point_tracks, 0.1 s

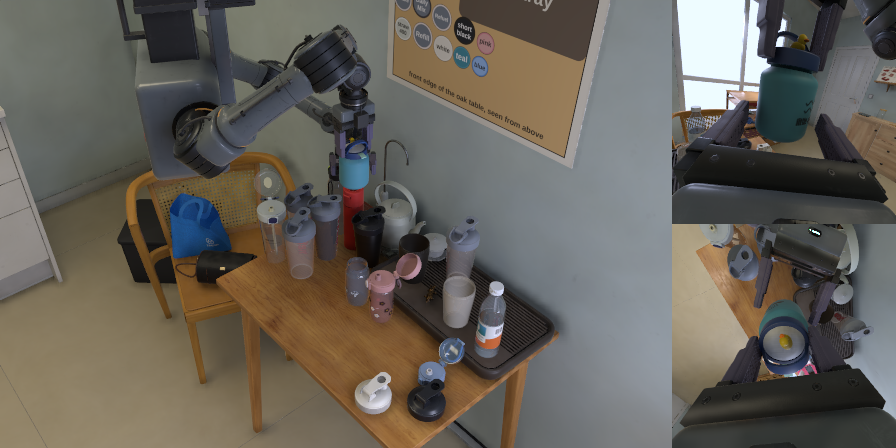R 45 -194 1747, 2 79 62, 87 -32 37, 66. L 46 -145 1816, 1 47 -88, -100 2 0, 94. Base. Camera 1410, -2 -78 -62
0: (352.6, 103.8, 1.674)
1: (338.2, 151.0, 1.731)
2: (367.4, 141.6, 1.763)
10: (351.0, 150.4, 1.922)
11: (330.8, 168.1, 1.816)
12: (374.1, 167.3, 1.817)
base: (0.000, 0.000, 0.000)

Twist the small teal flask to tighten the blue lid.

0: (352.5, 103.5, 1.673)
1: (342.6, 151.9, 1.726)
2: (363.0, 140.1, 1.768)
10: (350.9, 154.1, 1.897)
11: (330.7, 172.5, 1.791)
12: (374.7, 171.5, 1.792)
